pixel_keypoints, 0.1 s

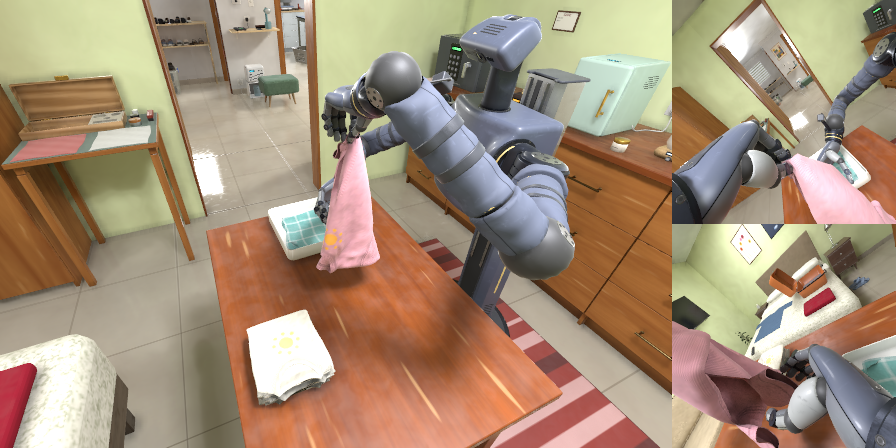R 11 -33 861, 29 76 -58, -95 27 -12, 56, tips 15 11 124, 21 82 125, 4 82 125, -12 83 122, -28 85 109. L 29 -175 646, -14 52 85, 33 83 -45, 0, tips 14 -42 124, 22 -52 126, 3 -45 125, -13 -47 122, -27 -49 109. Base. Camera 679, 0 -80 -60

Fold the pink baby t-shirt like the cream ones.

R491435499519475499488488498t500500500i500500500m500500500r500500500 L526287500t506464480i496523489m503509495 B500500500
